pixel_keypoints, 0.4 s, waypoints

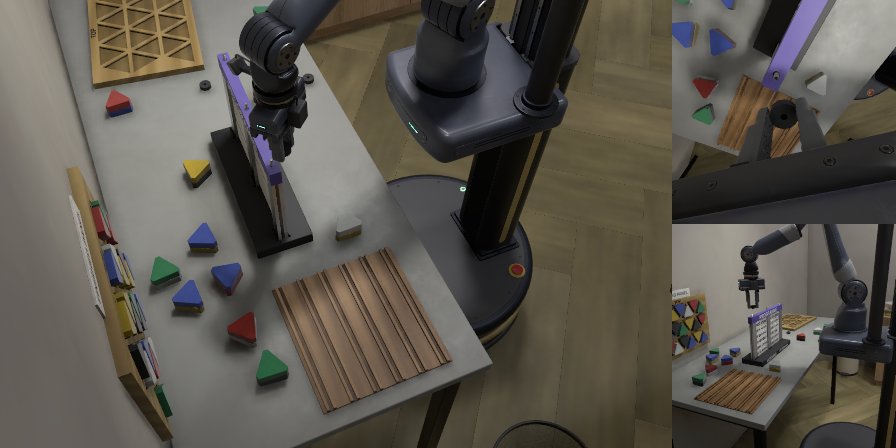R -90 -131 1151, 2 57 82, 39 -76 52, 26. Base. Camera 1167, -1 -57 -82

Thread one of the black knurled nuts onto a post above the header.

R434309505439391511443378499 B500500500
